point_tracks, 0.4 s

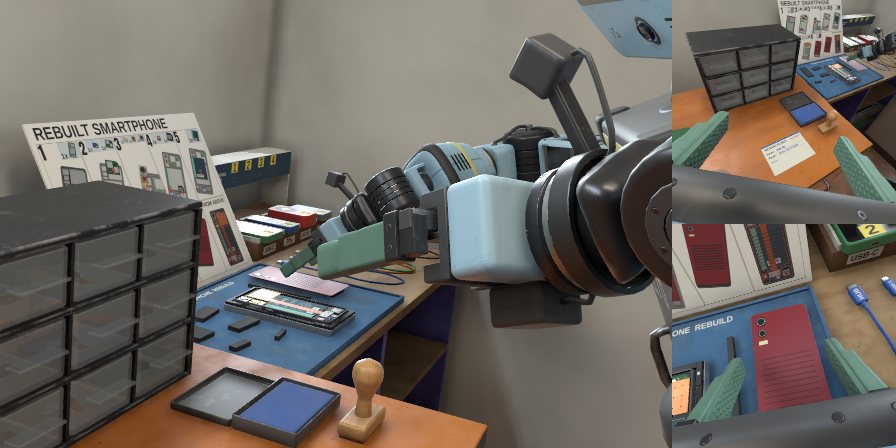R -59 67 1352, -72 54 44, 43 -16 89, 84. L 50 27 493, -55 19 82, 84 10 54, 110. Base. Camera 419, 10 -97 -22
0: (351.5, 224.4, 1.298)
1: (285.8, 268.8, 1.305)
2: (314.3, 256.3, 1.398)
10: (566.4, 231.1, 0.395)
11: (491.4, 272.3, 0.528)
12: (327.4, 258.2, 0.458)
base: (0.000, 0.000, 0.000)

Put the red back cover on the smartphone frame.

0: (351.2, 228.7, 1.299)
1: (285.5, 273.0, 1.306)
2: (314.0, 260.2, 1.398)
10: (566.6, 231.9, 0.395)
11: (491.6, 272.8, 0.528)
12: (327.5, 258.8, 0.458)
